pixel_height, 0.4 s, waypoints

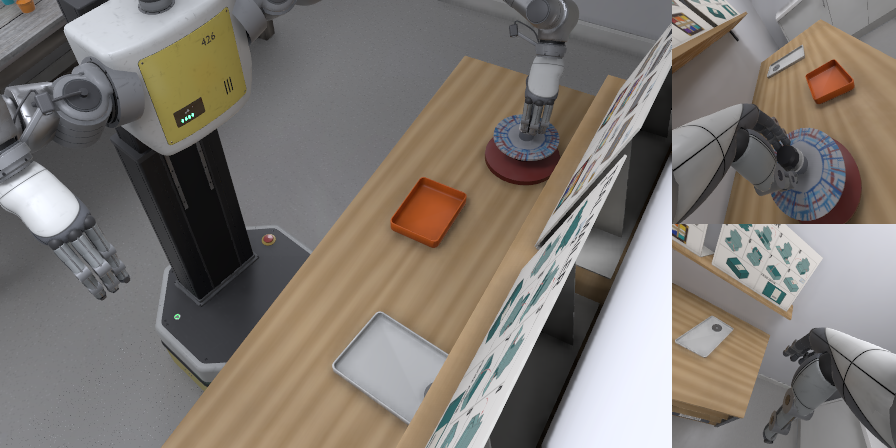R -379 690 512, 0 100 0, 73 0 -68, 104, tips 9 -10 133, 25 112 135, 7 113 135, -11 113 131. L 371 1060 1116, 1 100 0, 27 0 96, 39, tips 14 -23 134, 25 -78 135, 7 -78 135, -11 -78 132. Base. Camera 1187, -6 78 62, 100 7 0

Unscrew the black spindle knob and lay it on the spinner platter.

R090253496500500500500 L530119126501577501499t500500500i500500500m500500500r500500500 B500500500
